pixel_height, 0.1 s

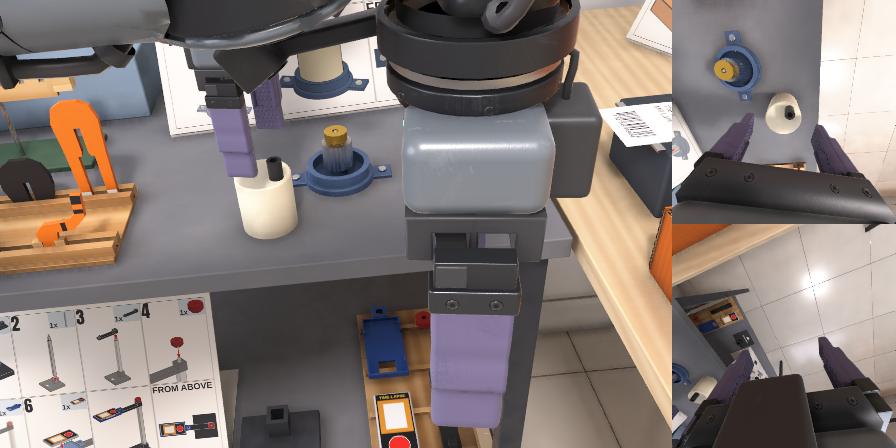R 42 230 227, 0 100 0, -12 0 -99, 94. L -104 307 555, 1 100 0, -21 0 -98, 80. Base. Camera 409, -5 60 80, 100 8 0

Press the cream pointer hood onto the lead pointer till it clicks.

R460312179 L255140100500498501500
